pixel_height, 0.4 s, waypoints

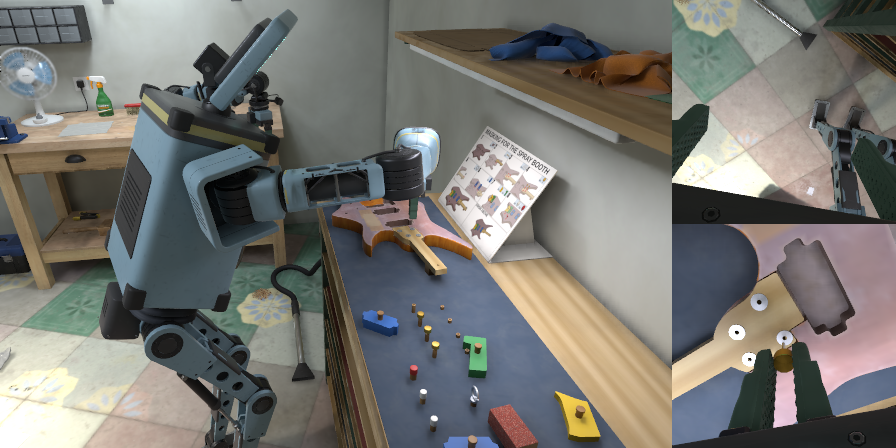R 211 605 1224, 0 100 0, 5 0 100, 14. L -270 521 1644, 1 100 1, 50 0 -87, 110. Base. Camera 711, -1 46 89, 100 2 0

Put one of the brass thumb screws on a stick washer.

R412213102500500500486 L262141191 B500500500
